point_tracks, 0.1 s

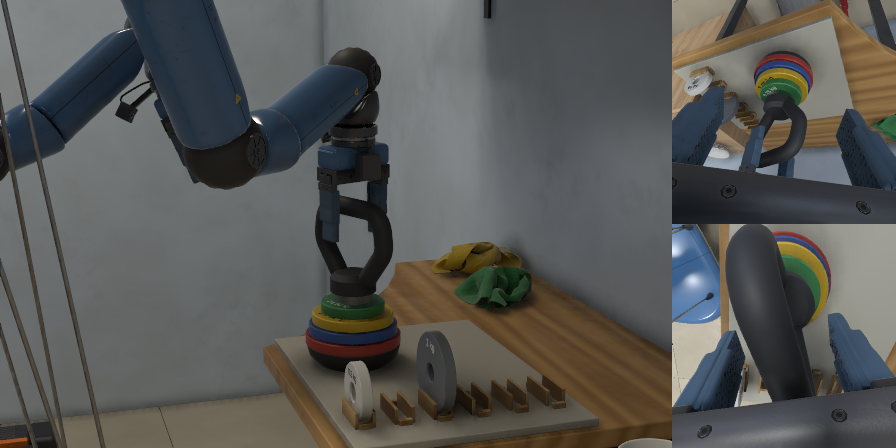R 26 7 1624, 1 97 22, 82 -14 56, 70. L -181 -84 1664, 42 91 4, 30 -18 94, 94. Base. Camera 580, -1 -98 -22
0: (352.3, 145.7, 1.598)
1: (327.2, 232.1, 1.599)
2: (377.7, 223.4, 1.650)
10: (178.7, 93.2, 1.660)
11: (228.1, 161.7, 1.718)
12: (197.2, 172.1, 1.611)
base: (0.000, 0.000, 0.000)

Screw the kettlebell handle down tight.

0: (352.3, 144.5, 1.598)
1: (327.1, 230.8, 1.599)
2: (377.7, 222.3, 1.649)
10: (178.7, 93.2, 1.660)
11: (228.1, 161.7, 1.718)
12: (197.2, 172.1, 1.612)
